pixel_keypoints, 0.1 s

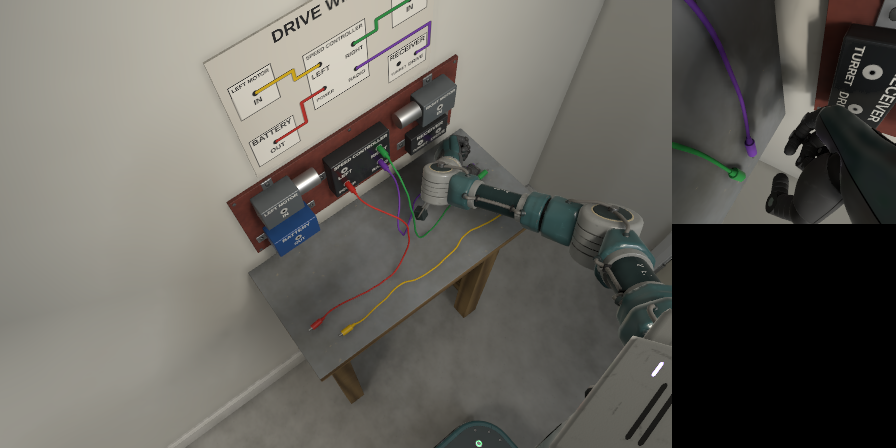R 321 -150 1226, 83 -3 56, -42 -69 59, 11, tips 17 28 106, 18 66 107, 7 43 74, -10 40 66, -21 39 59. Base. Camera 1112, -12 -45 -89

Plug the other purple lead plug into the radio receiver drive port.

R595403518634417515626401518t500499500i499500500m500500500r500500499l500500500 B500500500
